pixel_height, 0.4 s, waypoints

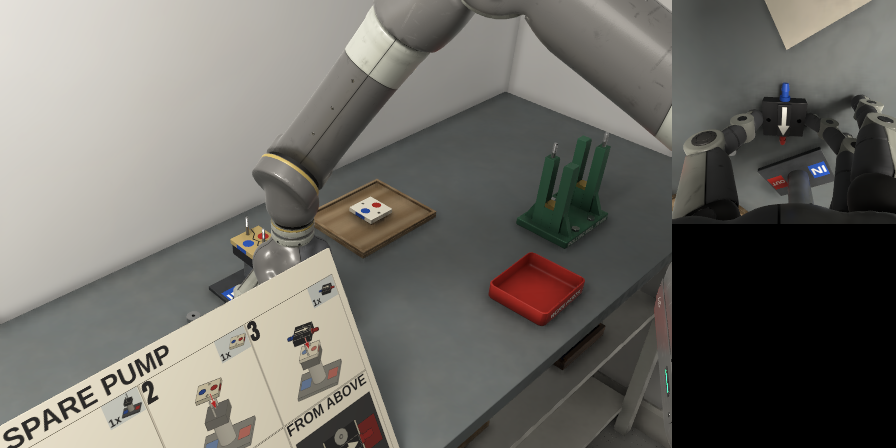R -45 776 832, 0 100 0, -97 0 -23, 55, tips 0 -41 176, 30 96 176, 0 38 178, -30 95 177. Base. Camera 803, 2 57 82, 100 -3 0

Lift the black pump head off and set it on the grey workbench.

R291315051501503501517t500491500i500517490m500509500r500517491 B500500500
